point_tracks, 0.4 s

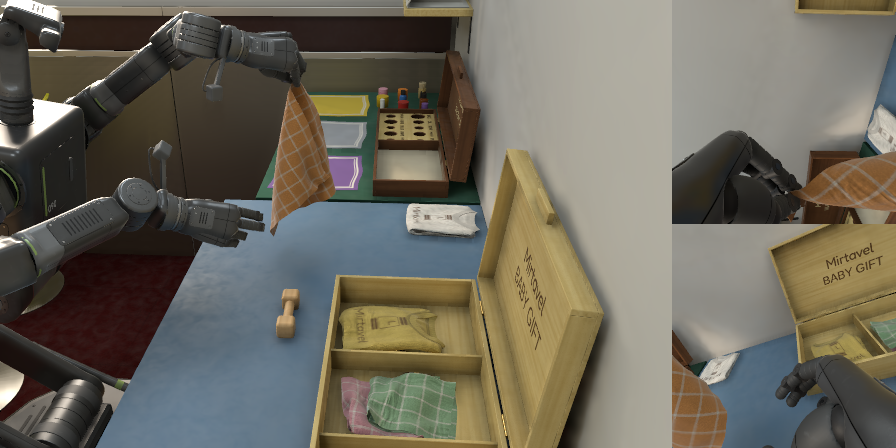R -177 -9 1237, 32 11 94, 93 16 -33, 47, tips 15 16 124, 23 78 125, 6 78 125, -10 40 66, -22 39 60. L -83 -291 1306, 31 18 93, -95 8 30, 0, tips 17 -42 125, 25 -49 125, 6 -43 123, -10 -43 56, -22 -42 51. Base. Camera 1561, -1 -88 -47
0: (209.4, 210.5, 1.124)
1: (225.6, 215.6, 1.248)
2: (256.9, 221.3, 1.226)
3: (0.015, 0.016, 0.124)
4: (0.023, 0.078, 0.125)
5: (0.006, 0.078, 0.125)
6: (-0.010, 0.040, 0.066)
7: (-0.022, 0.039, 0.060)
10: (269.0, 51.4, 1.195)
11: (288.8, 77.8, 1.309)
12: (298.2, 76.3, 1.303)
13: (0.017, -0.042, 0.125)
14: (0.025, -0.049, 0.125)
15: (0.006, -0.043, 0.123)
16: (-0.010, -0.043, 0.056)
17: (-0.022, -0.042, 0.051)
base: (0.000, 0.000, 0.000)

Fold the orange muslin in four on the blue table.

0: (209.4, 210.6, 1.124)
1: (225.6, 215.6, 1.248)
2: (257.0, 221.3, 1.226)
3: (0.015, 0.015, 0.124)
6: (-0.010, 0.041, 0.066)
10: (269.0, 51.5, 1.194)
11: (288.9, 77.8, 1.309)
12: (298.2, 76.3, 1.303)
13: (0.019, -0.075, 0.107)
14: (0.018, -0.033, 0.117)
15: (0.004, -0.031, 0.115)
17: (-0.021, -0.041, 0.052)
